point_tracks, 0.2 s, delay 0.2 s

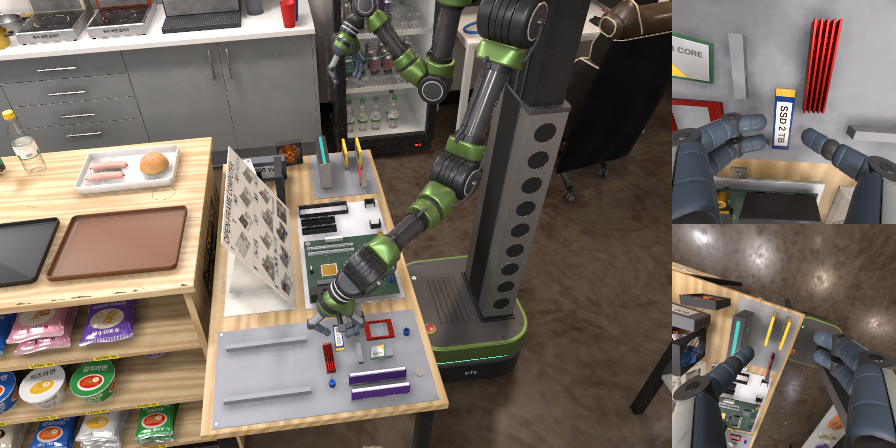R 37 -499 1755, 4 75 66, 86 -36 36, 65, tips 0 -42 145, 12 40 146, -12 40 146. L 4 274 1286, 4 75 66, -99 10 -5, 33, tips 0 26 129, 12 -25 131, -12 -24 131. Base. Camera 1068, -4 -75 -65
0: (344.9, 41.5, 1.676)
1: (335.1, 79.5, 1.739)
2: (356.5, 73.1, 1.770)
3: (0.000, -0.042, 0.145)
4: (0.012, 0.040, 0.146)
5: (-0.012, 0.040, 0.146)
10: (334.7, 301.2, 1.208)
11: (326.1, 333.8, 1.285)
12: (347.2, 331.5, 1.288)
13: (0.000, 0.026, 0.129)
14: (0.012, -0.025, 0.131)
15: (-0.012, -0.024, 0.131)
base: (0.000, 0.000, 0.000)

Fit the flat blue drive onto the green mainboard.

4: (0.012, 0.041, 0.147)
5: (-0.012, 0.041, 0.147)
10: (334.9, 302.4, 1.213)
11: (326.5, 335.2, 1.290)
12: (347.7, 332.6, 1.293)
13: (0.000, 0.026, 0.130)
15: (-0.012, -0.025, 0.131)
